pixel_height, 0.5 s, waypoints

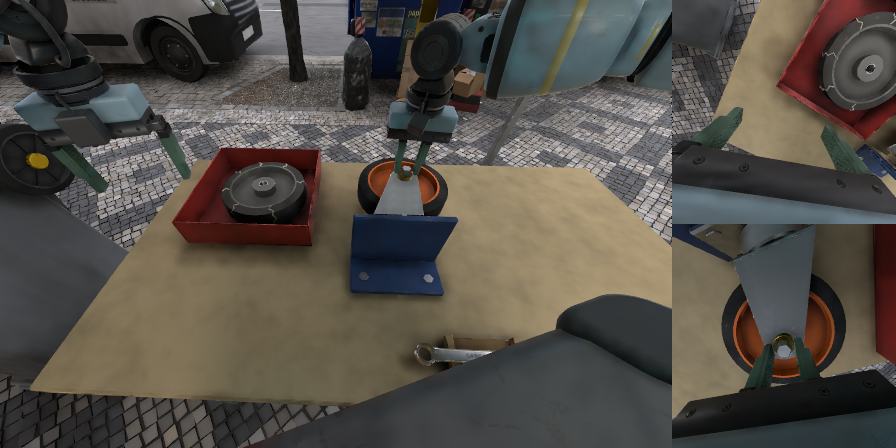R 151 298 417, -1 100 1, -99 -1 15, 29. L -303 229 296, -1 100 0, 96 1 28, 110. Base. Camera 426, 0 76 65, 100 0 0

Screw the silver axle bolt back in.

R406166128501374499500 L141175197 B500500500
